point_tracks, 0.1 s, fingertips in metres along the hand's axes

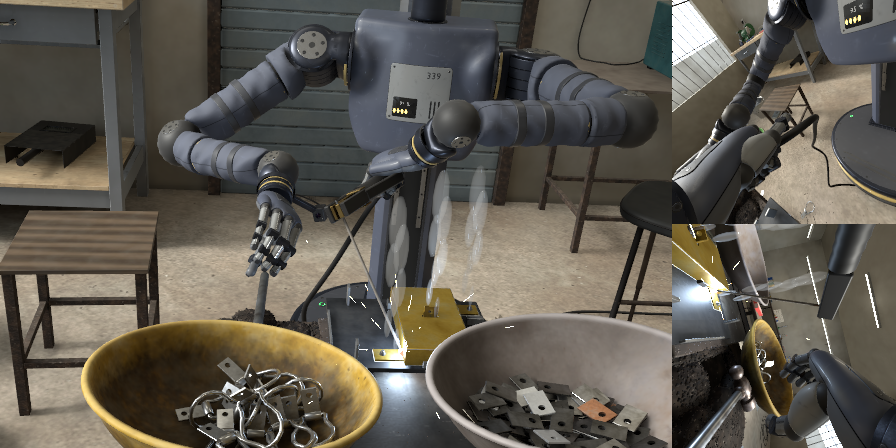R -115 68 1210, -41 84 -35, 53 -10 -84, 55, tips 15 12 124, 21 82 125, 4 82 125, -12 82 121, -28 85 109. L 98 -34 1342, -6 84 55, 80 36 -47, 0, tips 62 -97 79, 22 -42 61, 5 -44 80, -11 -34 70, -29 -46 76. Base. Camera 1296, 6 -91 -42
0: (294.2, 203.0, 1.253)
1: (251.1, 267.8, 1.242)
2: (272.5, 265.3, 1.178)
3 thumb: (0.015, 0.012, 0.124)
4 index: (0.021, 0.082, 0.125)
5 middle: (0.004, 0.082, 0.125)
6 ring: (-0.012, 0.082, 0.121)
7 little: (-0.028, 0.085, 0.109)
10: (398.1, 141.7, 1.276)
11: (396.0, 205.4, 1.337)
12: (386.4, 201.4, 1.347)
13 thumb: (0.062, -0.097, 0.079)
14 index: (0.022, -0.042, 0.061)
15 middle: (0.005, -0.044, 0.080)
16 ring: (-0.011, -0.034, 0.070)
17 little: (-0.029, -0.046, 0.076)
base: (0.000, 0.000, 0.000)

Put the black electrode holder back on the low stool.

0: (294.3, 202.7, 1.253)
1: (251.2, 267.6, 1.242)
2: (272.6, 265.0, 1.179)
3 thumb: (0.015, 0.011, 0.124)
5 middle: (0.004, 0.081, 0.125)
6 ring: (-0.012, 0.082, 0.122)
10: (398.9, 141.0, 1.276)
11: (396.4, 204.7, 1.337)
12: (386.7, 200.7, 1.346)
13 thumb: (0.065, -0.095, 0.080)
14 index: (0.022, -0.043, 0.060)
15 middle: (0.005, -0.044, 0.076)
16 ring: (-0.011, -0.034, 0.066)
17 little: (-0.029, -0.046, 0.075)
